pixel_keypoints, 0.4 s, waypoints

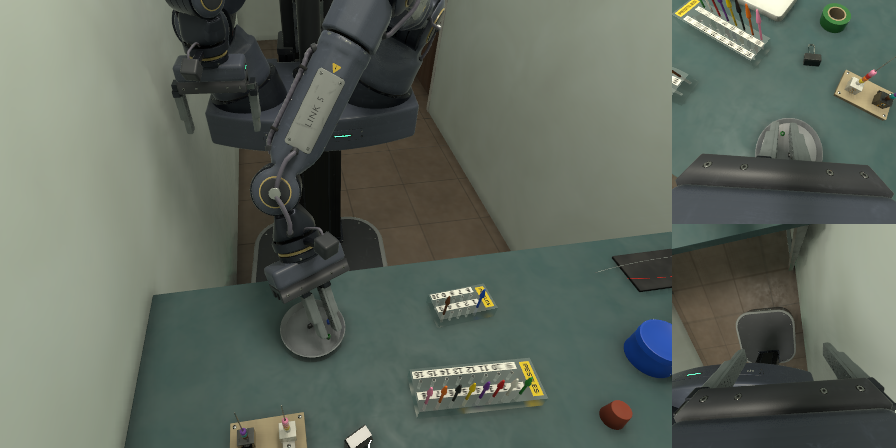R -205 -181 760, 0 70 71, -100 5 -5, 110. L -13 155 634, 31 92 25, -84 39 -39, 14. Camera 599, 0 -70 -71

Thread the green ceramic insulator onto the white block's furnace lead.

R373254500423349500351352500 L466557522481668521500653521
